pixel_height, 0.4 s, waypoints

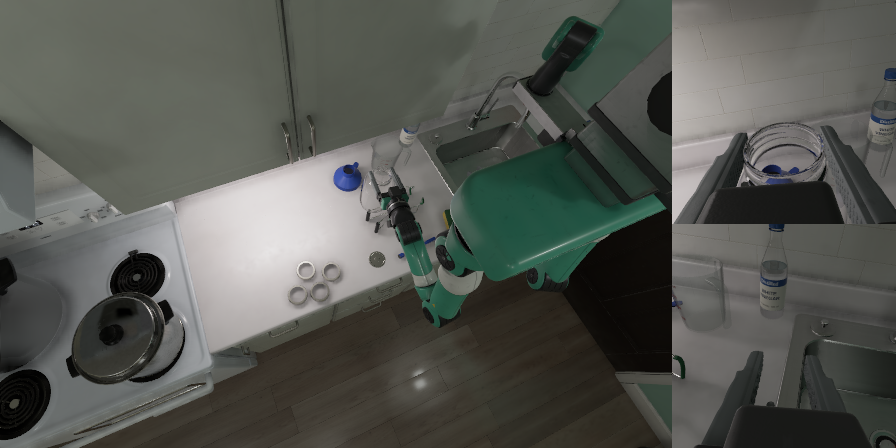R 565 993 669, -46 41 79, 87 0 50, 36. L 185 882 582, -23 21 95, 97 1 23, 62. Base. Camera 1181, 4 91 41, 100 -4 0

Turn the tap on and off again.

R474171189 L381172300500500500490 B509373497
